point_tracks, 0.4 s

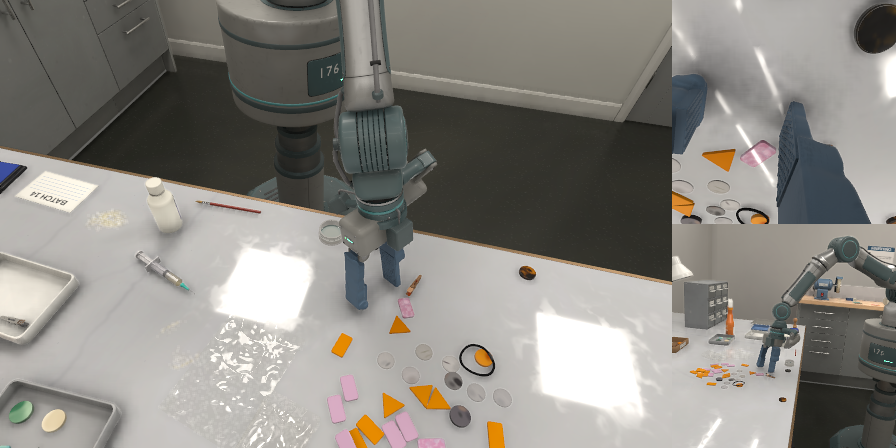R 84 85 660, 16 75 64, 78 -49 39, 56. Camera 563, 2 -67 -75
0: (381.3, 219.7, 0.583)
1: (369.9, 290.2, 0.646)
2: (405.0, 264.0, 0.675)

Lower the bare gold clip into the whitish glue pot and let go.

0: (384.2, 214.7, 0.577)
1: (372.5, 286.5, 0.639)
2: (407.5, 259.9, 0.669)
